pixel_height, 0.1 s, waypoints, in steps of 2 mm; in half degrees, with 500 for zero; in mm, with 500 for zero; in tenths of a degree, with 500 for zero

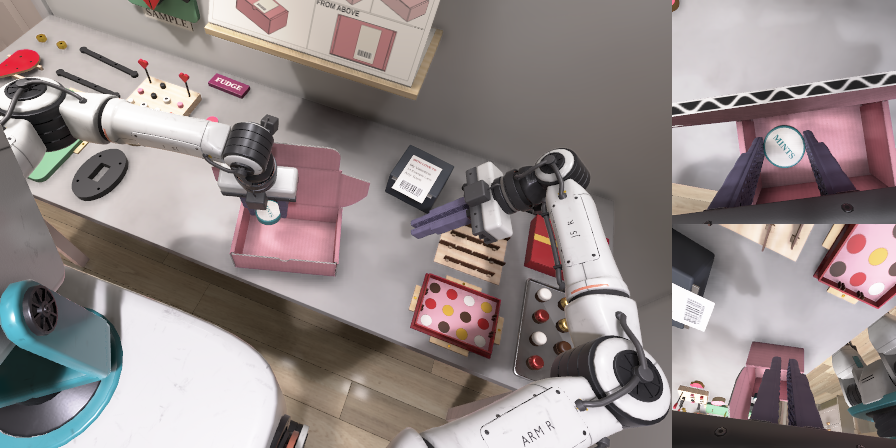R 204 653 368, -64 77 5, -8 0 -100, 9. L -93 701 428, 1 98 21, 100 0 -7, 52. Base. Camera 1601, 6 87 49, 100 -7 0

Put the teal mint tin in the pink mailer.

R418227474501499500501 L269217430500500500493 B500500500
